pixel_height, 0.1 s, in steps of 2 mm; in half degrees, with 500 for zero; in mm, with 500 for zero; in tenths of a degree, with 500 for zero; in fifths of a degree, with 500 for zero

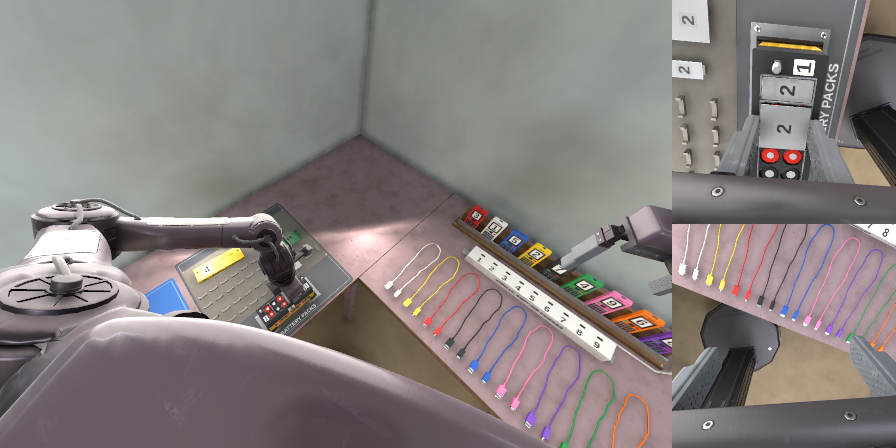R 429 353 157, 0 100 0, 94 0 -34, 110. L -139 715 259, 0 100 0, 67 0 -74, 40. Base. Head 20 54. Camera 1609, 0 81 58, 100 0 0

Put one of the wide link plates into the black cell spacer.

R613273628 L289291446500500500494 B500500500
